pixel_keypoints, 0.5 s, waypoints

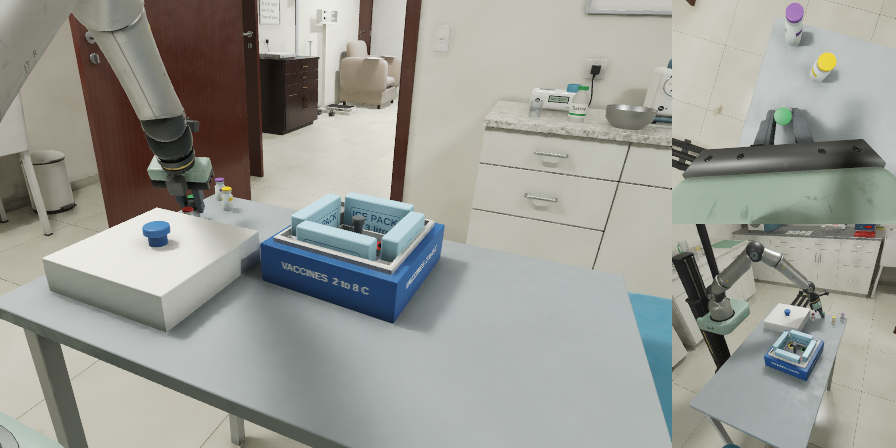R -305 -39 951, -2 65 76, 100 5 -2, 23. Camera 1190, 3 -91 -40

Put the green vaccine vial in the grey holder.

R344392487353457488363458488
